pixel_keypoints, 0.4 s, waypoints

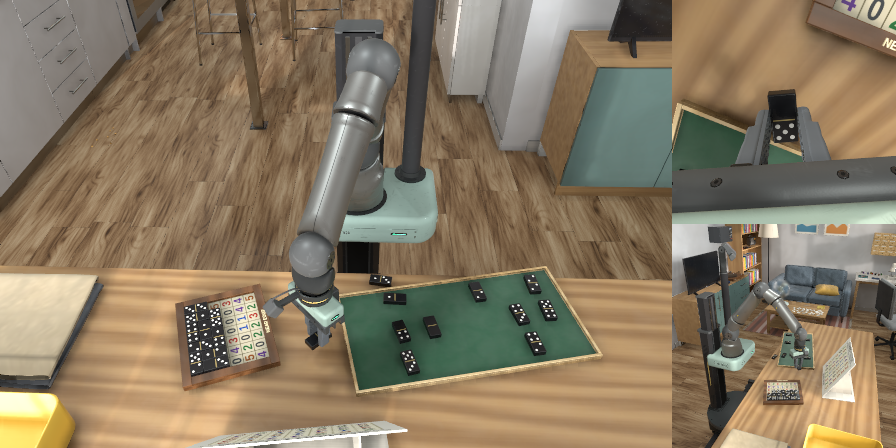R -35 218 1031, 2 75 67, -65 -50 58, 24. Base. Camera 912, -3 -75 -66

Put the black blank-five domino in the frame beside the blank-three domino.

R424612494434682494428662493 B500500500
